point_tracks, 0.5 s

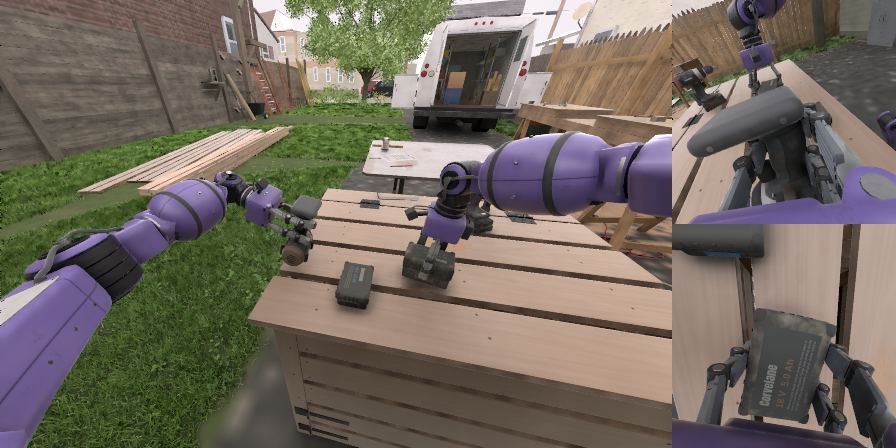R 248 105 613, -8 82 57, 43 -49 76, 81. L -74 8 607, 90 44 -4, -31 57 -76, 37. Camera 1307, 0 -85 -52
0: (440.6, 225.9, 0.545)
1: (422.9, 273.6, 0.575)
2: (427.7, 250.7, 0.652)
10: (268.4, 206.6, 0.612)
11: (303.1, 232.3, 0.585)
12: (311.7, 220.1, 0.629)

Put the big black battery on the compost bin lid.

0: (438.4, 232.7, 0.554)
1: (421.3, 277.9, 0.589)
2: (425.9, 256.9, 0.657)
10: (267.9, 205.6, 0.609)
11: (303.6, 230.4, 0.587)
12: (310.7, 220.4, 0.623)
